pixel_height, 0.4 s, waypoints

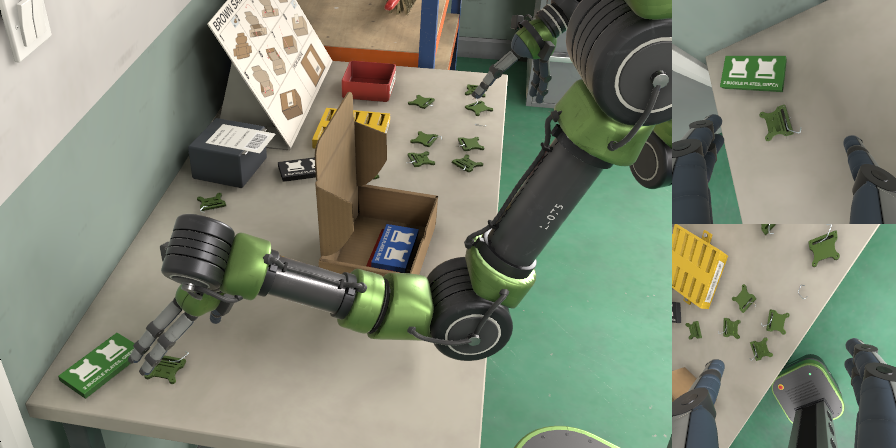R 331 736 1414, -30 95 5, 87 25 42, 126, tips 0 -75 145, 12 74 147, -12 74 147. L -229 809 820, -44 89 8, 56 21 80, 126, tips 0 75 145, 12 -74 146, -12 -74 147. Base. Camera 868, -1 60 80, 100 1 0

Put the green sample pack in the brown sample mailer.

R508091132500500500500t500500500i500500500 L096334070508500472500t500500500i500500500m500500500 B500500500
